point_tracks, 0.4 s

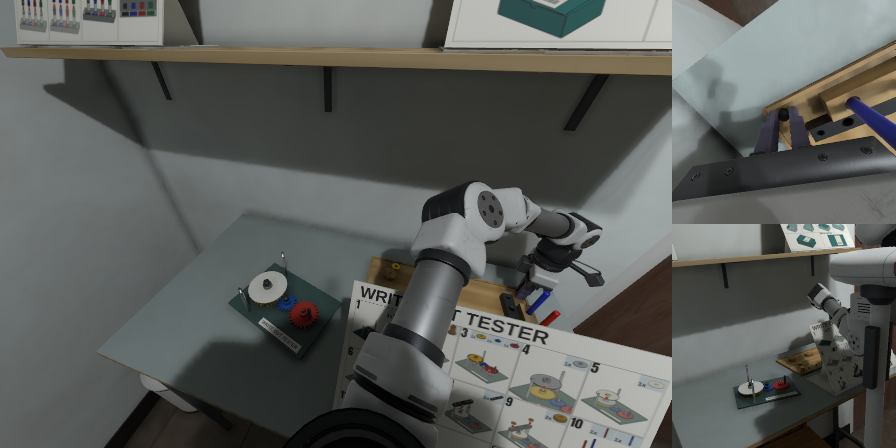R 517 189 641, 0 78 63, -54 53 -65, 15. Base. Camera 1473, 0 -78 -63
0: (545.4, 262.1, 0.565)
1: (520.8, 286.4, 0.652)
2: (520.5, 295.6, 0.629)
base: (0.000, 0.000, 0.000)

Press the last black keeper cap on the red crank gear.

0: (547.9, 259.4, 0.558)
1: (522.7, 286.2, 0.640)
2: (522.6, 291.6, 0.627)
